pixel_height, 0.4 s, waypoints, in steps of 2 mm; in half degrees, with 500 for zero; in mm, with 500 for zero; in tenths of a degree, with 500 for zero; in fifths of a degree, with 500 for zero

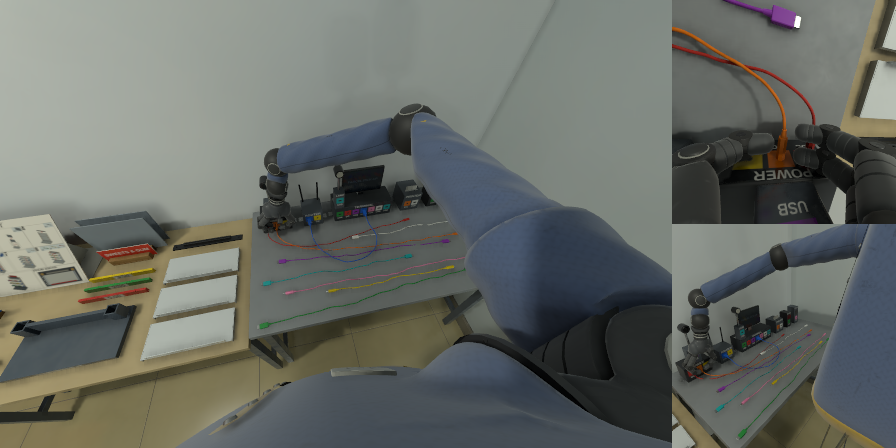R -269 790 626, -21 98 0, -94 -20 -26, 22, tips 0 -23 158, 15 22 160, -15 22 160. Base. Head -12 50. Camera 1622, 0 77 64, 100 0 0

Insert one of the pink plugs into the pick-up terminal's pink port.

R275234432504489489499t500500500i500500500m500500500 B500500500
